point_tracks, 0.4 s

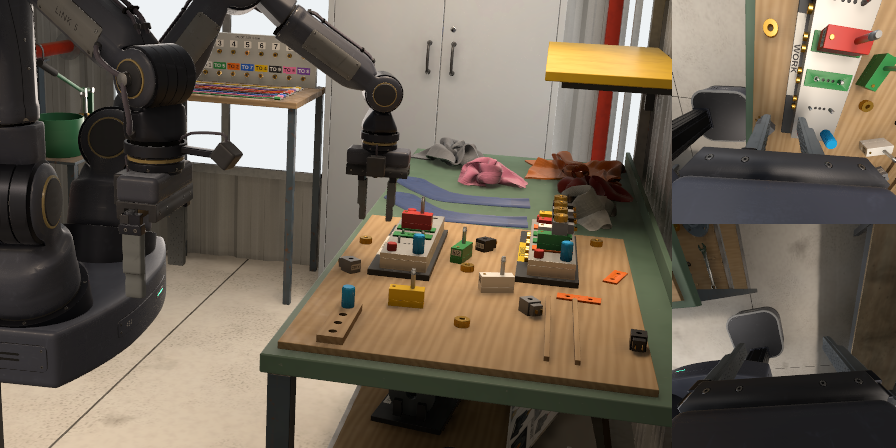R -207 53 1105, -4 96 27, -22 26 -94, 110. L 73 -20 1758, -4 96 27, 98 9 -16, 38. Base. Camera 562, 4 -96 -27
0: (155.1, 167.3, 1.072)
1: (177.1, 252.7, 1.166)
2: (132.9, 286.9, 1.044)
10: (378.3, 147.9, 1.726)
11: (390.4, 213.4, 1.753)
12: (359.2, 210.7, 1.763)
base: (0.000, 0.000, 0.000)

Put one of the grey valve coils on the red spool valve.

0: (155.0, 167.4, 1.072)
1: (177.0, 252.6, 1.166)
2: (132.8, 287.0, 1.044)
10: (357.8, 166.5, 1.693)
11: (368.1, 229.9, 1.739)
12: (340.5, 233.2, 1.711)
